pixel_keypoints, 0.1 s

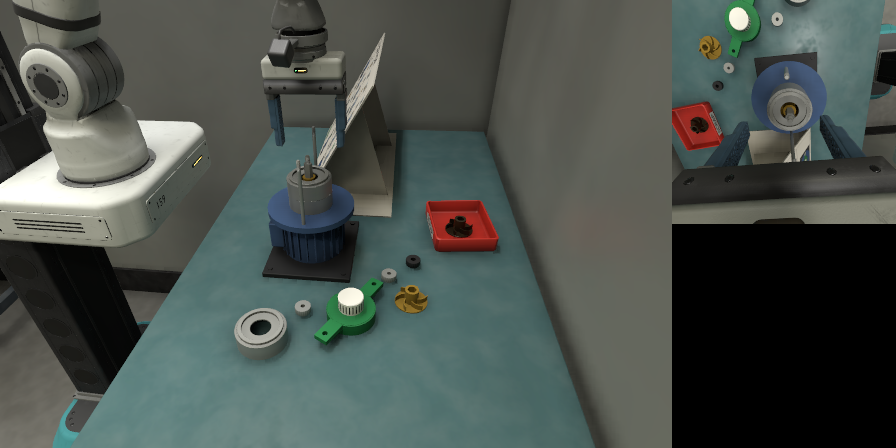R -40 -133 659, 4 82 57, -99 -5 14, 83. Base. Camera 491, -3 -82 -57

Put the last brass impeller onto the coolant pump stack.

R487257469512382477470381469
